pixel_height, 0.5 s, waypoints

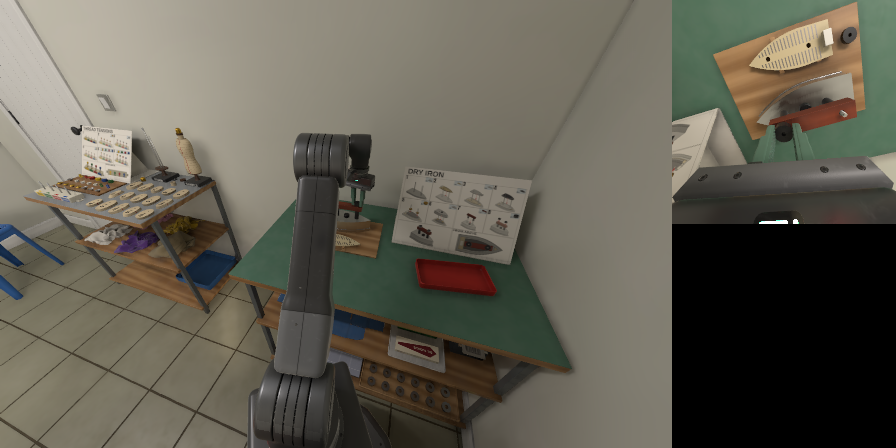R 86 465 772, 0 100 0, -88 0 48, 23. Camera 603, 0 60 80, 100 0 0

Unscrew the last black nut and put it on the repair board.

R357201138500482500511
